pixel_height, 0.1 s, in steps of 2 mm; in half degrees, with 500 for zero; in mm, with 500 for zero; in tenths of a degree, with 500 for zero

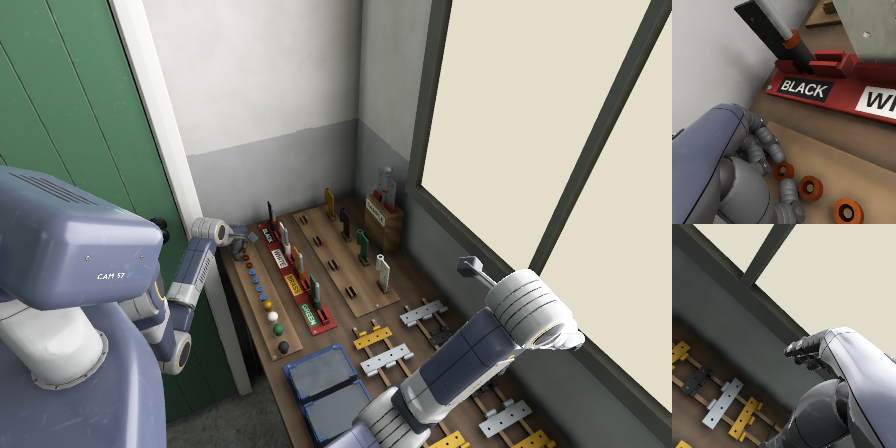R 301 579 355, 0 100 0, 83 0 55, 96, tips 15 -12 123, 21 106 124, 4 106 125, -13 107 122, -28 104 102. L -289 895 886, 1 100 5, -16 5 -99, 8, tips 18 -30 106, 18 -62 108, 6 -44 74, -10 -40 66, -21 -39 59. Base. Camera 1749, 0 66 75, 100 0 0

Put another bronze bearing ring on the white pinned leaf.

R523349585500500500500 L242252427500500500497t500497500i500500499m500500500r500500500l500501499 B500500500
